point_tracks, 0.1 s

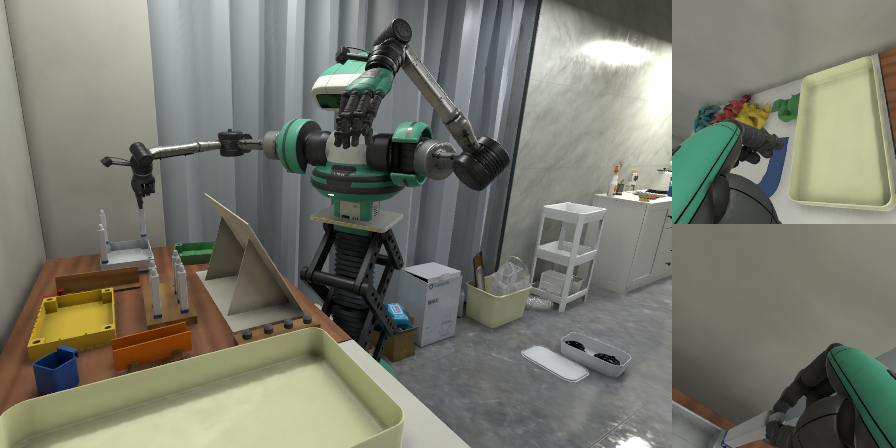R -716 -72 1340, -6 95 30, -50 -28 82, 0, tips 15 36 124, 16 58 126, 7 45 63, -10 43 56, -22 42 51. L 38 -157 689, -5 97 24, 49 -19 85, 96, tips 15 12 123, 21 -106 124, 4 -106 125, -13 -107 122, -28 -104 102. Base. Camera 479, 4 -97 -25
0: (136.0, 170.6, 1.305)
1: (139.6, 203.9, 1.332)
2: (139.3, 202.6, 1.349)
3: (0.015, 0.036, 0.124)
4: (0.016, 0.058, 0.126)
5: (0.007, 0.045, 0.063)
6: (-0.010, 0.043, 0.056)
7: (-0.022, 0.042, 0.051)
10: (359.1, 71.4, 0.659)
11: (367.9, 139.7, 0.738)
12: (340.4, 139.5, 0.639)
13: (0.015, 0.012, 0.123)
14: (0.021, -0.106, 0.124)
15: (0.004, -0.106, 0.125)
16: (-0.013, -0.107, 0.122)
17: (-0.028, -0.104, 0.102)
base: (0.000, 0.000, 0.000)

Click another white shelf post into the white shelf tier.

0: (136.1, 172.2, 1.306)
1: (139.7, 205.4, 1.334)
2: (139.4, 204.1, 1.350)
3: (0.018, 0.051, 0.119)
4: (0.019, 0.043, 0.120)
6: (-0.011, 0.042, 0.056)
7: (-0.021, 0.041, 0.051)
10: (359.1, 71.3, 0.659)
11: (367.9, 139.6, 0.738)
12: (340.4, 139.4, 0.639)
